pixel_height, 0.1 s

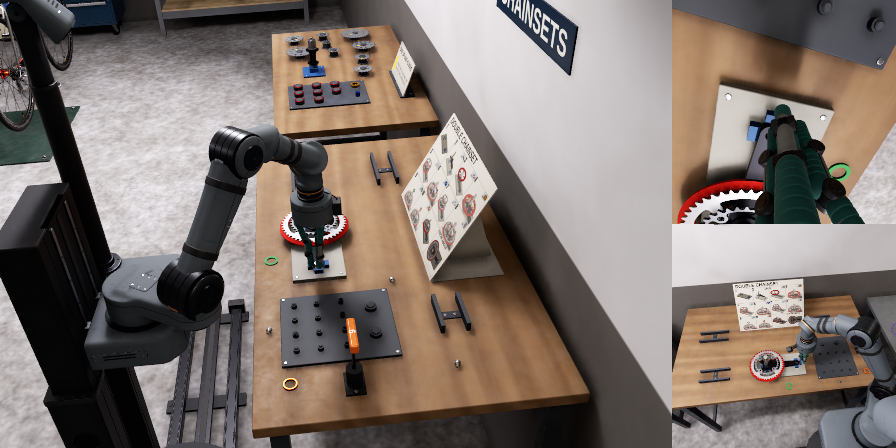R -102 1009 1304, 0 100 1, -44 0 -90, 12. Base. Camera 1070, -3 57 82, 100 5 0

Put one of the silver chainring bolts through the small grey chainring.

R313253065500453500497
